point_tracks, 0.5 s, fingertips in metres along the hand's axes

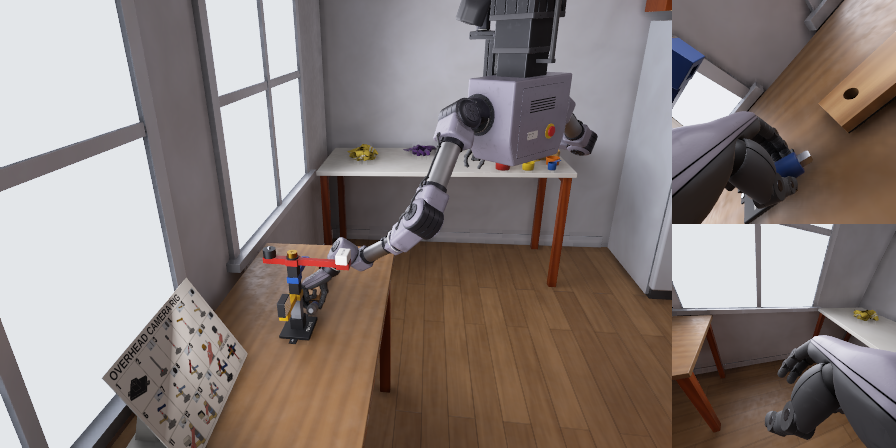R 633 -272 2160, -30 95 4, -69 -24 68, 48, tips 15 16 124, 23 78 126, 5 79 125, -11 40 66, -27 38 59. L -73 276 1591, 2 98 19, 99 1 -14, 24, tips 14 -29 124, 22 -68 125, 5 -68 125, -11 -40 59, -27 -38 54. Base. Camera 897, -5 -92 -38
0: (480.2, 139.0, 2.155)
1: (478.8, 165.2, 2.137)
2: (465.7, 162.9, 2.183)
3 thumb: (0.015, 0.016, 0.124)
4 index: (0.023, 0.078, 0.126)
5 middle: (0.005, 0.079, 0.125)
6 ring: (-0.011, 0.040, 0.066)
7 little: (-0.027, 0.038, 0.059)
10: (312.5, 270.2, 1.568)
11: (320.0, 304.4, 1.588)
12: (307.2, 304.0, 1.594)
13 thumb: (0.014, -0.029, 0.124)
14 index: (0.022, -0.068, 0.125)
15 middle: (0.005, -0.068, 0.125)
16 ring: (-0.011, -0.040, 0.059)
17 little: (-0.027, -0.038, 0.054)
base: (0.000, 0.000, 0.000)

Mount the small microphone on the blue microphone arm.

0: (480.2, 139.1, 2.155)
1: (478.8, 165.2, 2.137)
2: (465.7, 162.9, 2.183)
3 thumb: (0.015, 0.015, 0.124)
4 index: (0.024, 0.078, 0.126)
10: (312.0, 264.8, 1.560)
11: (317.4, 299.1, 1.581)
12: (308.8, 298.9, 1.585)
13 thumb: (0.020, -0.062, 0.110)
14 index: (0.020, -0.049, 0.119)
15 middle: (0.005, -0.051, 0.118)
16 ring: (-0.012, -0.042, 0.056)
17 little: (-0.027, -0.040, 0.051)
